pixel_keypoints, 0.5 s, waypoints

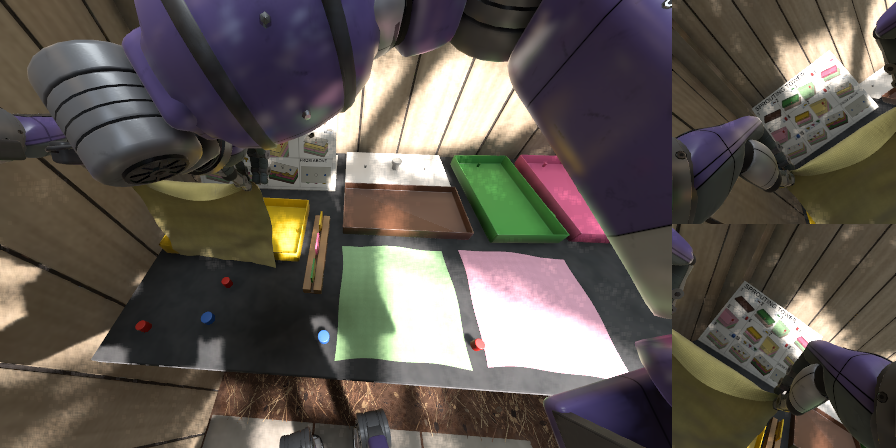R -149 -77 377, 1 45 90, 7 -89 44, 0, tips 15 36 126, 21 51 126, 3 50 127, -13 47 122. L -354 -89 386, 1 45 89, -7 89 -45, 0, tips 15 -37 125, 22 -50 125, 4 -48 126, -13 -47 122. Base. Camera 481, 0 -63 -78

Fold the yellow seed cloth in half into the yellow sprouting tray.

R385340574415436551418422551t501516495i499491497m501494497r500500500 L235332568303429547309412552t501485495i499506498m500504498r500500500 B500500500
